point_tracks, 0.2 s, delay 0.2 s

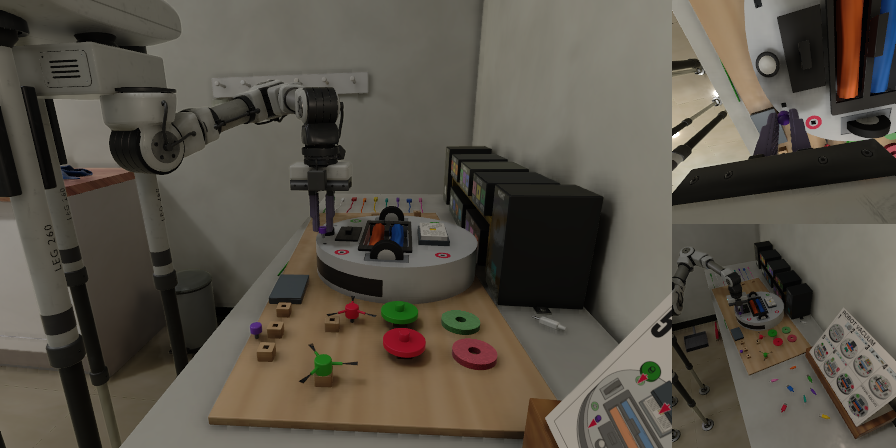R -26 2 744, 2 96 28, 98 3 -17, 16. Base. Camera 339, -2 -96 -29
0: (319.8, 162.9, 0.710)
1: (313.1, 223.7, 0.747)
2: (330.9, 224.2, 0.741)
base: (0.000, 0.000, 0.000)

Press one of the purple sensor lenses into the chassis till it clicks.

0: (321.0, 166.8, 0.717)
1: (318.3, 226.9, 0.754)
2: (328.1, 227.1, 0.750)
